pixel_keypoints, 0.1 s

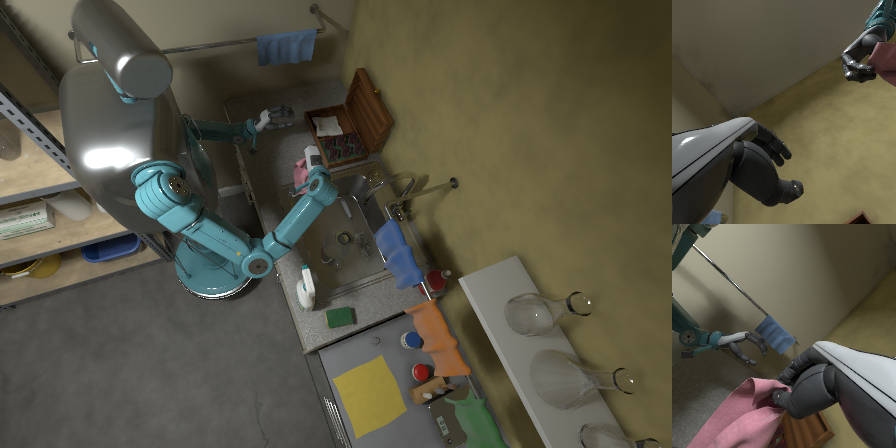R -91 -216 1111, -19 -10 98, -3 -99 -11, 0, tips 15 43 122, 21 55 124, 4 54 123. L -173 -395 1250, 98 -5 22, -18 41 90, 33, tips 15 -23 124, 21 -71 125, 4 -71 125. Base. Camera 1278, 15 -39 -91

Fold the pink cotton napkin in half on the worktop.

R476398500t502512495i499491497m500498499 L422342500453349496454338504t500500500i500501500m500500500 B500500500
